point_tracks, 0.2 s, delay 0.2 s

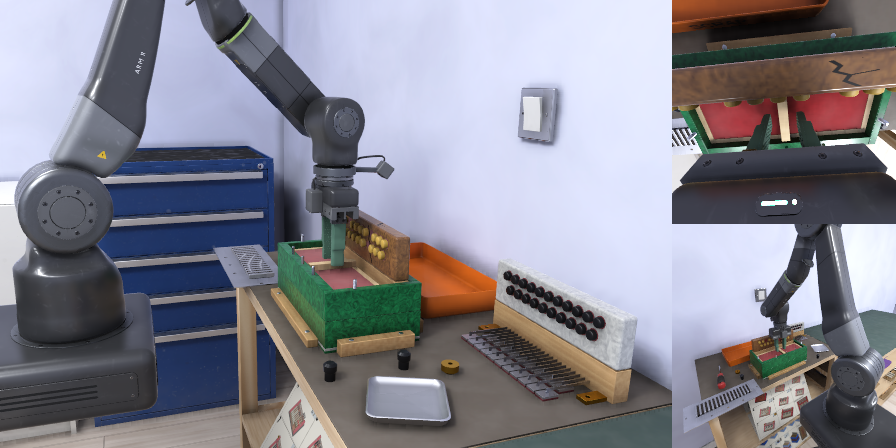R -5 52 998, -2 97 23, 33 22 -92, 35. Base. Camera 387, 1 -97 -23
0: (333.3, 183.8, 0.970)
1: (326.8, 249.7, 1.023)
2: (337.3, 258.5, 0.972)
base: (0.000, 0.000, 0.000)

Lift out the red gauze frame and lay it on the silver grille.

0: (332.8, 188.9, 0.973)
1: (326.4, 254.4, 1.026)
2: (336.9, 263.5, 0.975)
